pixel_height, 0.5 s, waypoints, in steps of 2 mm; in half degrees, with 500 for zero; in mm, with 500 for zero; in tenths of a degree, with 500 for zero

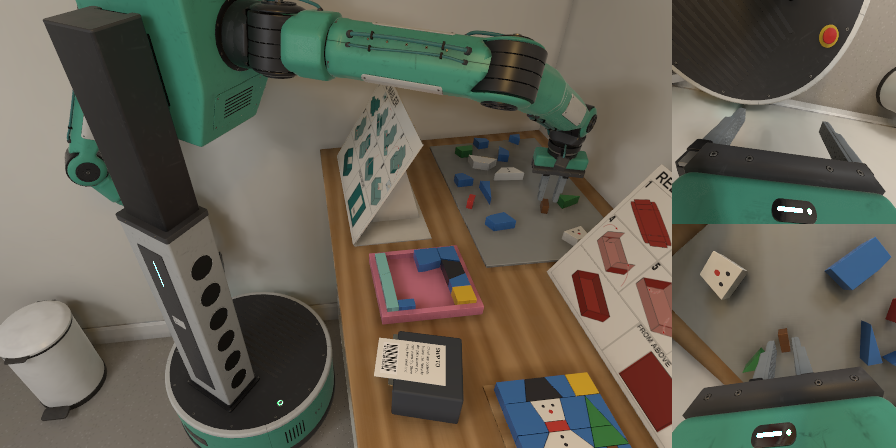R 495 677 904, -1 100 -1, -97 -1 26, 23. L -520 1126 1123, 0 100 -1, -99 0 -11, 110. Base. Camera 1593, -3 63 77, 100 5 0

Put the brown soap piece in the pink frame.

R546199451 L205272234 B500500500
